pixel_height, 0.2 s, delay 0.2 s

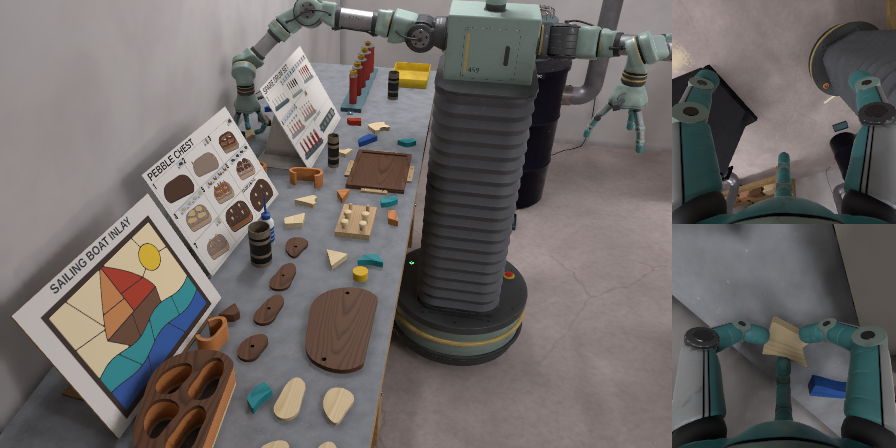R -305 964 2023, 0 100 0, 26 0 -97, 37, tips 0 -26 133, 24 13 133, -24 13 133. L 773 757 1573, 0 100 0, -98 1 21, 142, tips 0 82 147, 71 -41 147, -71 -41 147. Base. Camera 981, 0 55 83, 100 0 0

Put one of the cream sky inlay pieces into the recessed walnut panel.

R248107113499499501485t500501499i496500498m504499498 L618134224 B500500500
